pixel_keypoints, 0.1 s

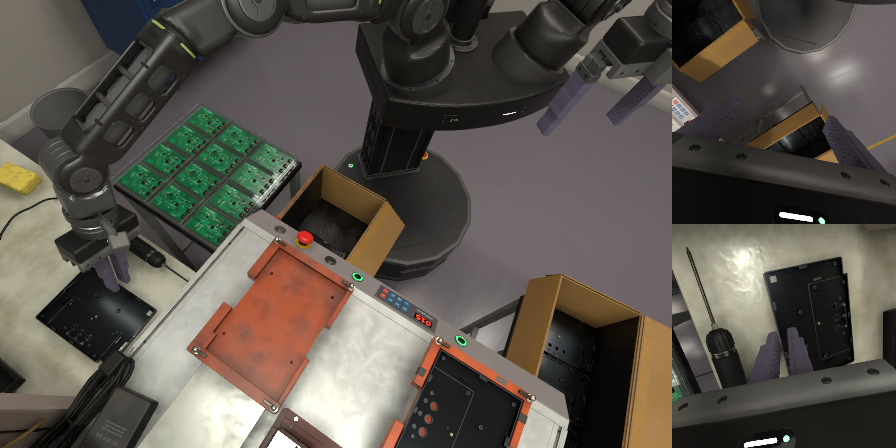R -411 105 674, -19 71 68, -45 55 -70, 13. L 362 -154 524, -7 46 89, 97 -17 16, 110. Camera 1468, 7 -46 -89

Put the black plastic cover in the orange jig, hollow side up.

R267518504289575500276589506 L815232500782334500706350500
